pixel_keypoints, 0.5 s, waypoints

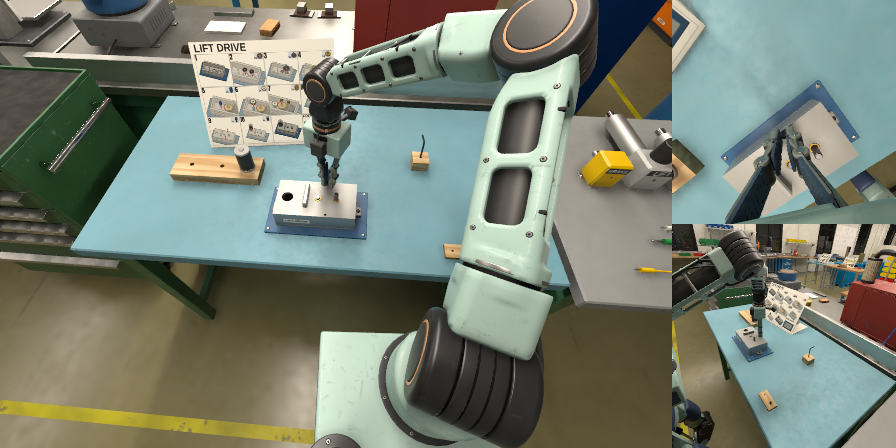R -20 -120 796, 0 54 84, 88 39 -25, 9. Base. Camera 692, 0 -54 -84

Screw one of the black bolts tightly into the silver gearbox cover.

R491383500492429502492436498 B500500500
